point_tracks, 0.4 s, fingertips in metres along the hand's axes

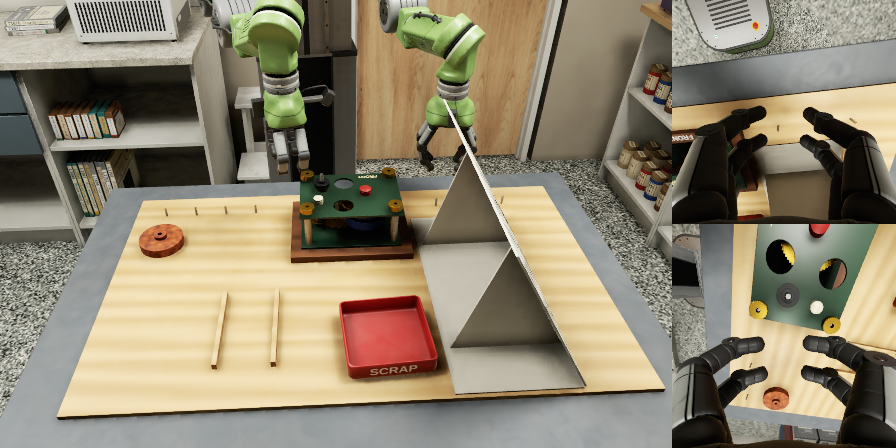R -88 -110 1013, 2 79 61, 27 58 -77, 37, tips 19 -26 131, 18 27 131, -18 26 131, -18 -26 130. L 225 -132 1148, 1 79 62, 100 5 -8, 40, tips 19 28 146, 18 -28 147, -18 -28 146, -18 28 147. Base. Camera 698, -2 -79 -61
0: (282.2, 103.0, 0.940)
1: (284.3, 155.6, 1.035)
2: (290.6, 171.2, 0.992)
3 thumb: (0.019, -0.026, 0.131)
4 index: (0.018, 0.027, 0.131)
5 middle: (-0.018, 0.026, 0.131)
6 ring: (-0.018, -0.026, 0.130)
10: (449.3, 107.2, 1.074)
11: (457.4, 160.5, 1.145)
12: (428.2, 159.4, 1.150)
13 thumb: (0.019, 0.028, 0.146)
14 index: (0.018, -0.028, 0.147)
15 middle: (-0.018, -0.028, 0.146)
16 ring: (-0.018, 0.028, 0.147)
base: (0.000, 0.000, 0.000)

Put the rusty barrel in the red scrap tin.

0: (253.9, 102.5, 0.932)
1: (258.4, 155.3, 1.027)
2: (263.6, 171.2, 0.984)
3 thumb: (0.019, -0.027, 0.131)
4 index: (0.018, 0.027, 0.130)
10: (448.9, 107.1, 1.073)
11: (457.1, 160.4, 1.145)
12: (427.9, 159.3, 1.150)
14 index: (0.018, -0.028, 0.146)
15 middle: (-0.018, -0.027, 0.146)
